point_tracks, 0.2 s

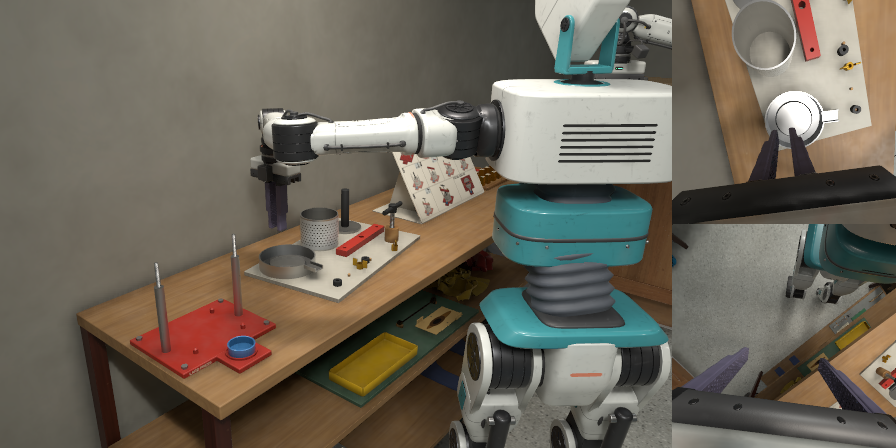R 663 -233 1441, 0 93 36, -100 1 -3, 128. L -147 0 1464, 1 94 35, 78 22 -59, 20. Base. Camera 645, 0 -93 -36
0: (611.0, 79.7, 1.398)
1: (632.0, 129.1, 1.443)
2: (573.2, 129.3, 1.438)
10: (274.6, 177.0, 1.423)
11: (282.2, 224.7, 1.453)
12: (270.9, 221.3, 1.476)
base: (0.000, 0.000, 0.000)

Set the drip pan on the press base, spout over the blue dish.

0: (611.0, 79.7, 1.398)
1: (632.1, 129.1, 1.443)
2: (573.2, 129.3, 1.438)
10: (267.0, 183.4, 1.451)
11: (274.2, 230.0, 1.482)
12: (263.4, 226.3, 1.506)
